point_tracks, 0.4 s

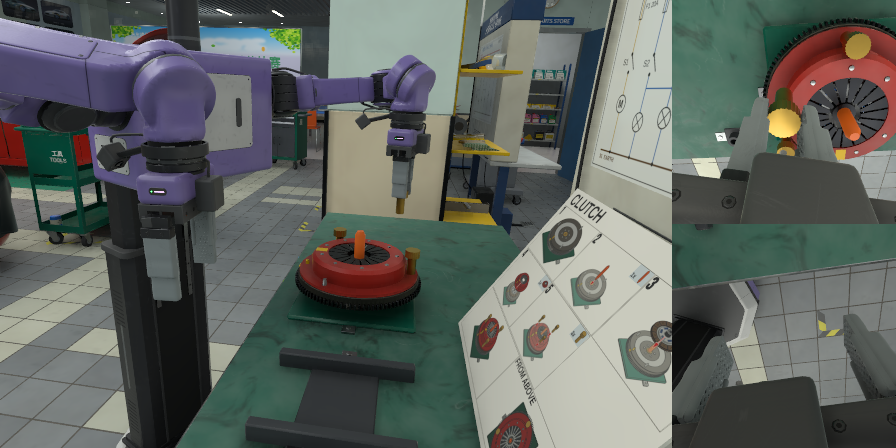R -178 55 512, -2 95 31, -10 30 -95, 94. L 133 -69 862, -3 95 31, -40 27 -88, 26. Base. Camera 401, 4 -95 -30
0: (177.0, 169.8, 0.475)
1: (205.3, 251.4, 0.566)
2: (163.7, 290.1, 0.458)
10: (405.5, 128.6, 0.826)
11: (397.5, 191.3, 0.842)
12: (403.5, 186.8, 0.883)
base: (0.000, 0.000, 0.000)

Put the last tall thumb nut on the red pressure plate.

0: (176.8, 170.2, 0.475)
1: (205.2, 251.6, 0.566)
2: (163.6, 290.5, 0.458)
10: (363.1, 131.3, 0.741)
11: (359.4, 199.6, 0.768)
12: (360.5, 196.9, 0.787)
